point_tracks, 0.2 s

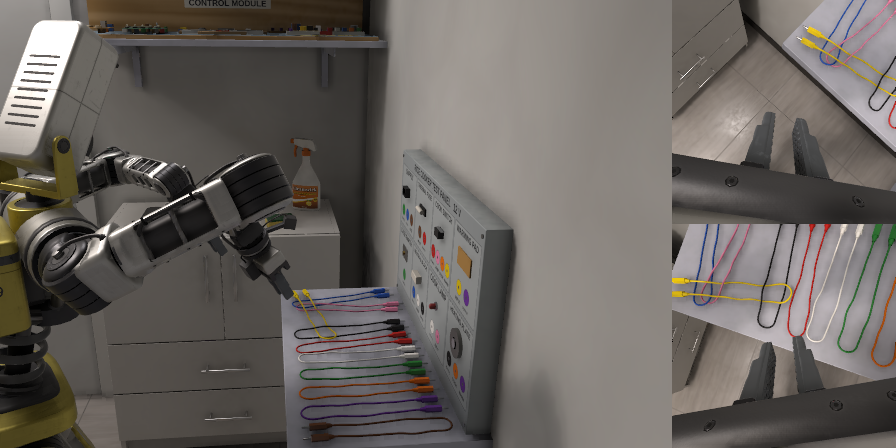R -109 138 1247, 38 73 56, 59 27 -76, 20. L -278 57 1418, 39 73 56, 59 27 -76, 20. Base. Camera 685, 1 -95 -32
0: (256.3, 248.4, 1.180)
1: (277.6, 285.8, 1.262)
2: (287.7, 292.6, 1.232)
10: (191.5, 209.3, 1.351)
11: (221.7, 249.5, 1.402)
12: (214.2, 244.5, 1.433)
base: (0.000, 0.000, 0.000)

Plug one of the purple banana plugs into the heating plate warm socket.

0: (257.3, 248.6, 1.182)
1: (278.4, 286.1, 1.264)
2: (288.5, 292.8, 1.234)
10: (192.3, 209.5, 1.353)
11: (222.3, 249.8, 1.404)
12: (214.9, 244.8, 1.435)
base: (0.040, 0.000, 0.003)
